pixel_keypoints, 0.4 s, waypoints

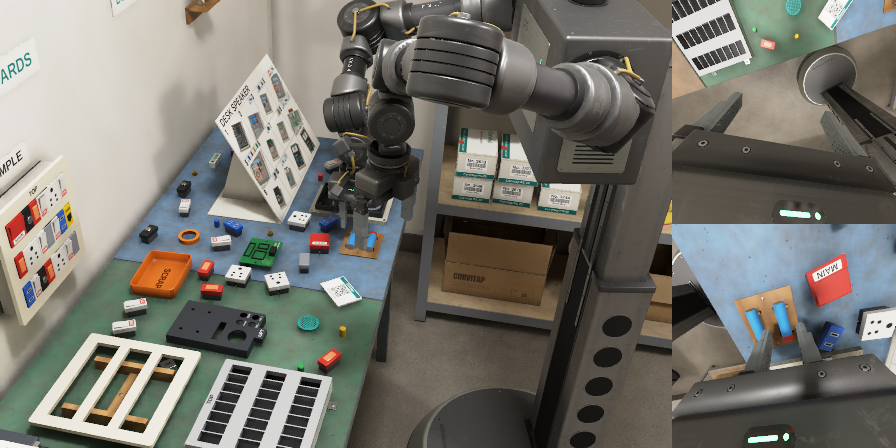R 40 -2 1755, -1 82 57, -97 -15 19, 34. L 82 5 1272, -1 82 57, 68 -41 61, 110. Base. Camera 1045, 2 -83 -56

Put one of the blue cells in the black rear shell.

R517453511525519512506515510 L551411500
